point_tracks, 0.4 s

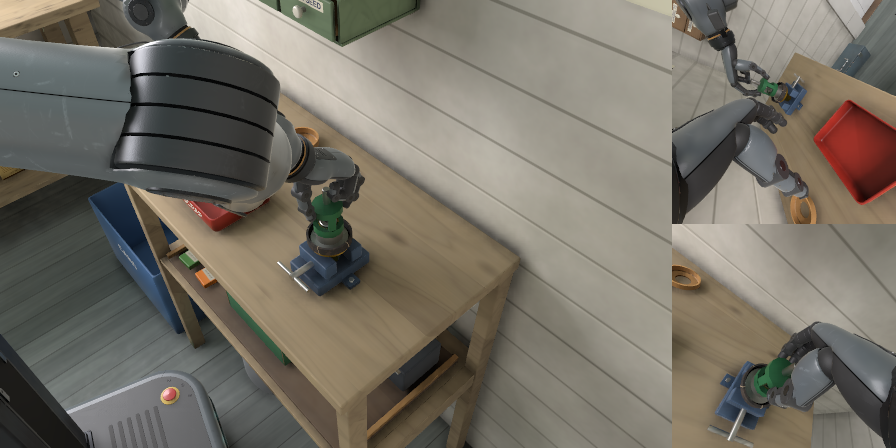R -14 -31 906, 5 69 72, 79 -47 40, 43, tips 18 16 124, 26 76 125, 6 75 124, -14 43 56. L -189 -184 1036, 31 49 82, -59 -57 57, 88, tips 17 5 124, 28 -99 125, 6 -99 125, -13 -40 67. Base. Camera 788, -4 -69 -73
0: (321.2, 142.1, 0.819)
1: (309.8, 212.4, 0.893)
2: (341.9, 194.1, 0.918)
3: (0.018, 0.016, 0.124)
4: (0.026, 0.076, 0.125)
5: (0.006, 0.075, 0.124)
6: (-0.014, 0.043, 0.056)
10: (194.9, 72.1, 0.938)
11: (214.5, 105.6, 1.067)
12: (244.2, 134.2, 1.005)
13: (0.017, 0.005, 0.124)
14: (0.028, -0.099, 0.125)
15: (0.006, -0.099, 0.125)
16: (-0.013, -0.040, 0.067)
base: (0.000, 0.000, 0.000)

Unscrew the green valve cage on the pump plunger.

0: (321.2, 141.9, 0.818)
1: (324.8, 213.7, 0.889)
2: (326.7, 192.2, 0.922)
3: (0.018, 0.037, 0.119)
4: (0.025, 0.066, 0.123)
5: (0.006, 0.066, 0.122)
6: (-0.013, 0.043, 0.056)
10: (194.8, 72.3, 0.939)
11: (214.3, 105.8, 1.067)
12: (243.9, 134.3, 1.006)
13: (0.017, 0.006, 0.124)
14: (0.028, -0.098, 0.125)
